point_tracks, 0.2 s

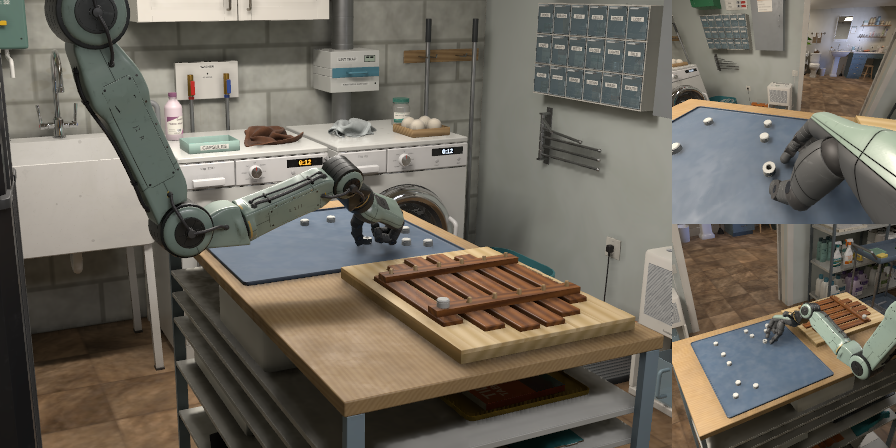R 78 32 1924, -19 66 73, 94 -9 32, 16, tips 19 31 148, 20 82 150, 8 51 85, -14 49 78. Base. Camera 568, 0 -96 -27
0: (381.9, 201.2, 1.836)
1: (362.3, 237.9, 1.918)
2: (377.2, 236.4, 1.930)
3: (0.019, 0.031, 0.148)
4: (0.020, 0.082, 0.150)
5: (0.008, 0.051, 0.085)
6: (-0.014, 0.049, 0.078)
base: (0.000, 0.000, 0.000)

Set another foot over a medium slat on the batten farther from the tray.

0: (381.9, 201.2, 1.836)
1: (362.4, 237.9, 1.918)
2: (377.2, 236.4, 1.930)
3: (0.020, 0.031, 0.148)
4: (0.020, 0.081, 0.150)
5: (0.008, 0.051, 0.088)
6: (-0.014, 0.049, 0.079)
